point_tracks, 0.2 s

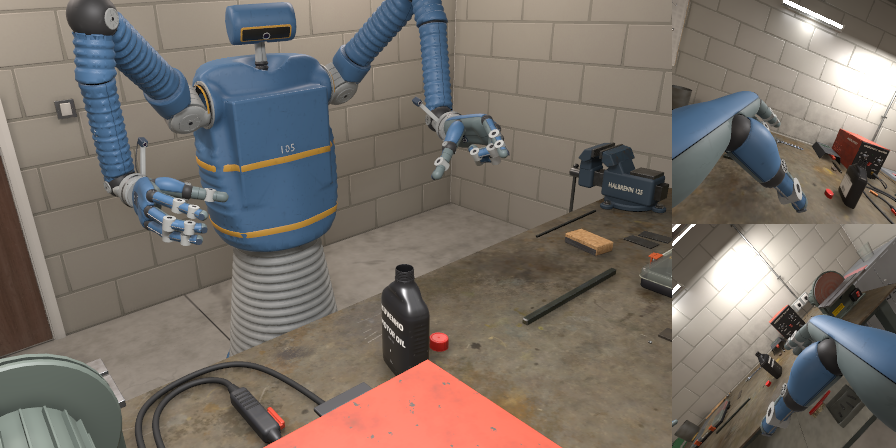R -300 -40 1339, 98 18 -2, -7 32 -95, 154, tips 26 -17 196, 37 167 199, 7 168 200, -22 168 194. L 341 -157 1437, -24 76 -61, -77 23 59, 110, tips 26 18 196, 27 -167 197, 11 -70 120, -18 -65 106. Camera 1594, -5 -92 -38
0: (158.9, 197.1, 1.341)
1: (218.3, 196.2, 1.421)
2: (197.3, 217.5, 1.257)
3: (0.026, -0.017, 0.196)
4: (0.037, 0.167, 0.199)
5: (0.007, 0.168, 0.200)
6: (-0.022, 0.168, 0.194)
10: (473.2, 130.3, 1.511)
11: (446.2, 168.6, 1.476)
12: (492.9, 153.4, 1.399)
13: (0.026, 0.018, 0.196)
14: (0.027, -0.167, 0.197)
15: (0.011, -0.070, 0.120)
16: (-0.018, -0.065, 0.106)

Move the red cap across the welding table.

0: (160.6, 206.7, 1.351)
1: (219.5, 205.4, 1.431)
2: (198.8, 227.7, 1.267)
10: (472.6, 139.3, 1.520)
11: (445.8, 177.5, 1.486)
12: (492.2, 162.8, 1.409)
13: (0.026, 0.017, 0.196)
16: (-0.019, -0.064, 0.106)
